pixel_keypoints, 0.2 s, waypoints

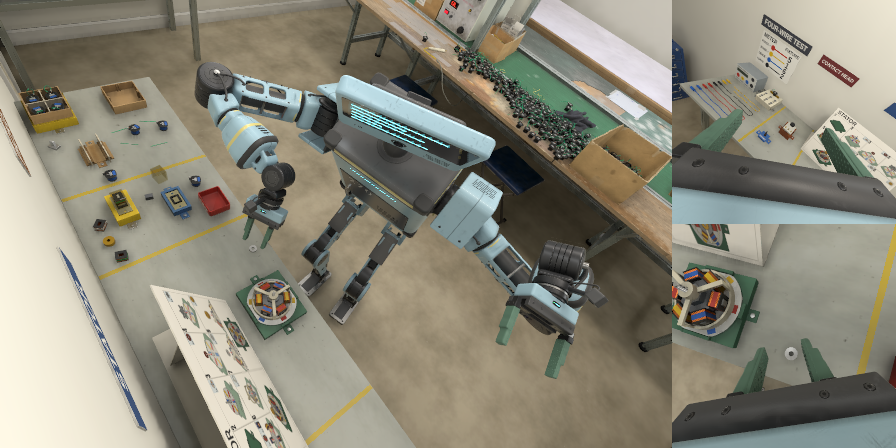R -234 46 1035, -39 83 40, -89 -45 5, 47. L 355 242 662, -50 81 -31, -82 -55 -12, 110. Base. Camera 968, 23 -56 -79

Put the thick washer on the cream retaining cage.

R431469504428528504408512504 L709609500 B500500500
